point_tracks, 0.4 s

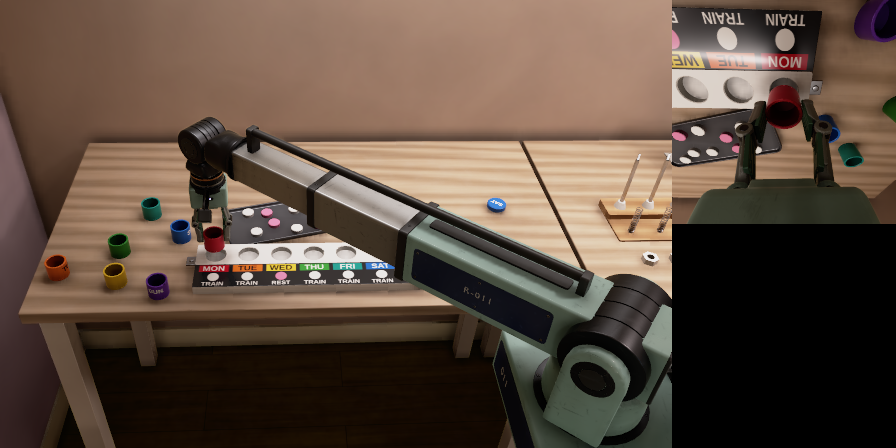R -255 19 1390, -4 77 64, -99 5 -11, 41. Base. Camera 1842, 3 -77 -64
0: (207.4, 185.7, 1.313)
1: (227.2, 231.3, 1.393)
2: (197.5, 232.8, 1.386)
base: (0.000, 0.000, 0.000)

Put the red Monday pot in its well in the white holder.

0: (208.7, 197.5, 1.332)
1: (226.3, 242.0, 1.411)
2: (200.7, 243.3, 1.405)
